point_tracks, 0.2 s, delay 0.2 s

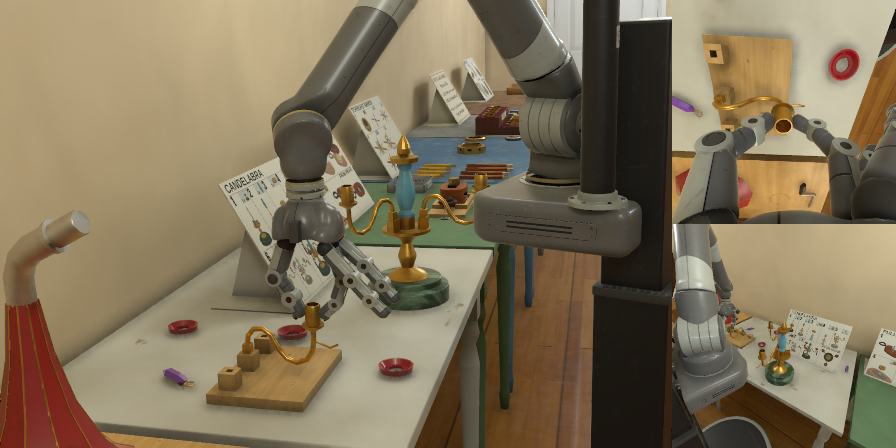R -37 130 1342, 5 97 24, 96 2 -29, 21, tips 0 -24 176, 30 124 157, 0 20 178, -30 122 160. Base. Camera 1374, -5 -97 -24
0: (307.0, 231.5, 1.314)
1: (299.7, 304.1, 1.348)
2: (323.9, 305.3, 1.336)
3: (0.000, -0.024, 0.176)
4: (0.030, 0.124, 0.157)
5: (0.000, 0.020, 0.178)
6: (-0.030, 0.122, 0.160)
base: (0.000, 0.000, 0.000)

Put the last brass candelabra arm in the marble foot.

0: (305.8, 220.2, 1.309)
1: (304.1, 293.6, 1.341)
2: (317.0, 294.2, 1.335)
3: (0.000, 0.008, 0.160)
4: (0.030, 0.113, 0.166)
5: (0.000, -0.024, 0.152)
6: (-0.030, 0.111, 0.168)
